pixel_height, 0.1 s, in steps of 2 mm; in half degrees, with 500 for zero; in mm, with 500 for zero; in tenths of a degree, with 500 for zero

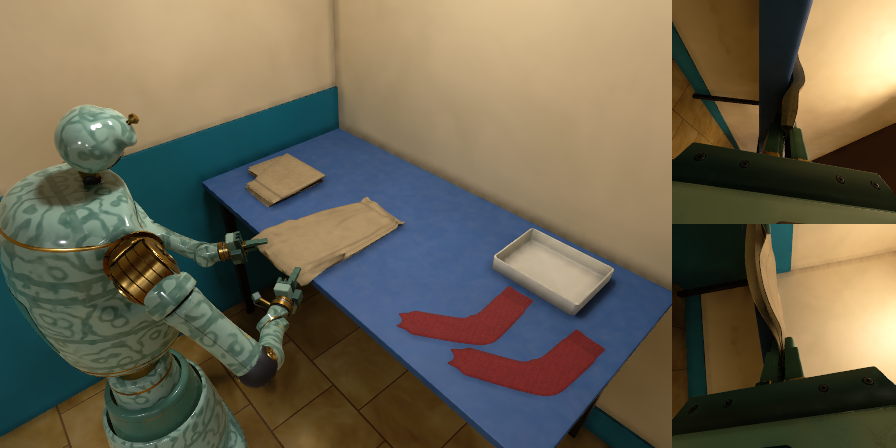R -158 975 1034, 28 -9 96, -9 -99 -7, 5. L -282 974 1185, 99 -10 13, -9 -99 -8, 5. Base. Camera 1778, -2 61 80, 100 4 0

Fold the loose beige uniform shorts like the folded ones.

R297271403498501504498 L263241403497500502498 B500500500
